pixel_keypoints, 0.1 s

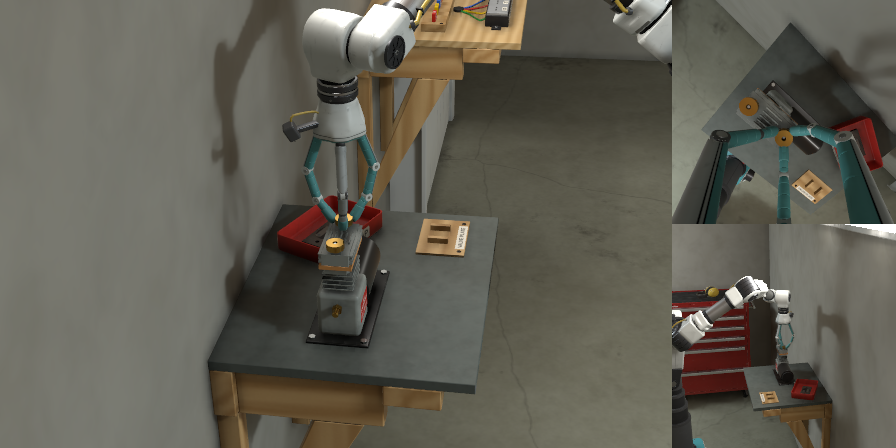R 10 -9 1723, 4 87 50, -4 -50 87, 21, tips 0 -16 199, 14 8 199, -16 9 199. Base. Camera 1832, -4 -87 -50

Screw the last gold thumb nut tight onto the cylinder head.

R504384500510500499503478501t500499500i501501500m499501500
